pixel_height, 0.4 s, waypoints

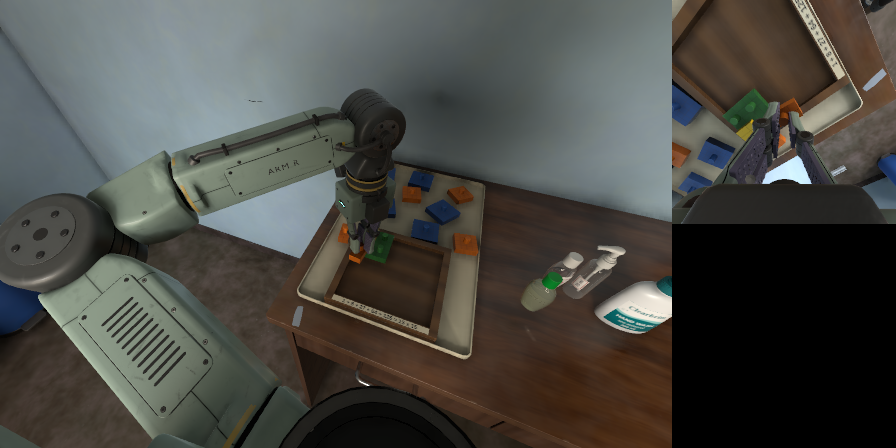R 47 430 358, 0 100 0, -88 0 -48, 10. Base. Camera 517, 0 73 69, 100 0 0

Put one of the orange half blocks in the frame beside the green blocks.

R356247075500500500496 B500500500
